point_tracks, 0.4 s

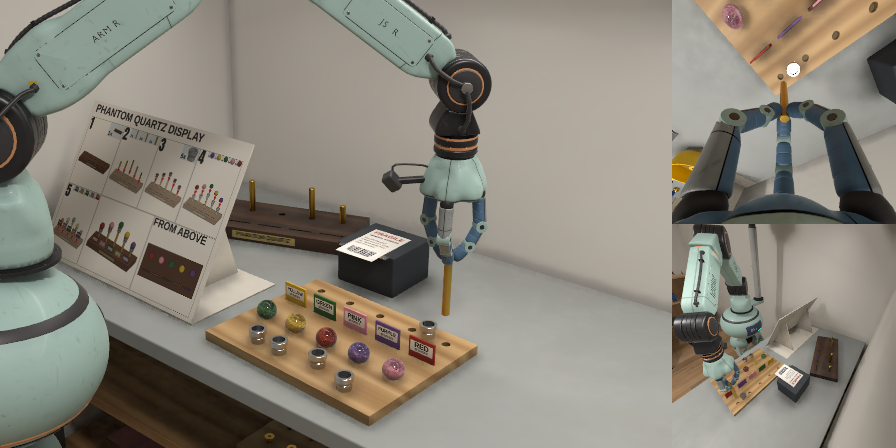R 163 41 1269, 0 92 38, 32 -36 87, 6, tips 0 -11 145, 10 6 145, -9 5 146. Base. Camera 683, 1 -92 -38
0: (453.0, 172.5, 1.223)
1: (446.6, 254.9, 1.257)
2: (450.4, 247.9, 1.280)
3: (0.000, -0.011, 0.145)
4: (0.010, 0.006, 0.145)
5: (-0.009, 0.005, 0.146)
base: (0.000, 0.000, 0.000)

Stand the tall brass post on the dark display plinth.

0: (424.6, 126.0, 1.263)
1: (419.4, 206.4, 1.300)
2: (422.6, 201.8, 1.318)
3: (0.000, 0.003, 0.137)
4: (-0.009, -0.005, 0.133)
5: (0.009, -0.005, 0.134)
